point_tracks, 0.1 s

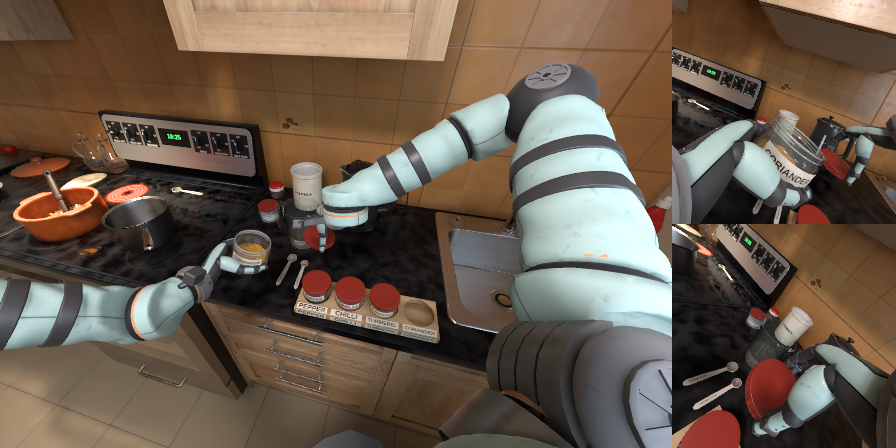R -38 29 592, -17 73 66, -12 -68 73, 68, tips 12 -1 105, 18 80 105, 3 79 105. L -162 65 505, 83 5 56, 40 65 -65, 53, tips 14 -7 104, 17 -74 104, 3 -71 106. Base. Camera 576, 2 -78 -62
0: (326.7, 195.2, 0.513)
1: (321.0, 248.1, 0.560)
2: (318.3, 222.5, 0.624)
3: (0.012, -0.001, 0.105)
4: (0.018, 0.080, 0.105)
5: (0.003, 0.079, 0.105)
10: (191.6, 255.4, 0.438)
11: (261.4, 267.2, 0.482)
12: (254.6, 241.8, 0.529)
13: (0.014, -0.007, 0.104)
14: (0.017, -0.074, 0.104)
15: (0.003, -0.071, 0.106)
base: (0.000, 0.000, 0.000)

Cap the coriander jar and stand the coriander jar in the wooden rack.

0: (313.4, 183.1, 0.465)
1: (308.7, 239.7, 0.517)
2: (299.7, 217.3, 0.565)
3: (0.015, 0.042, 0.099)
4: (0.017, 0.050, 0.104)
5: (0.004, 0.063, 0.104)
10: (191.5, 255.3, 0.437)
11: (260.5, 264.4, 0.486)
12: (255.1, 244.1, 0.524)
13: (0.017, -0.049, 0.091)
14: (0.017, -0.047, 0.101)
15: (0.004, -0.046, 0.100)
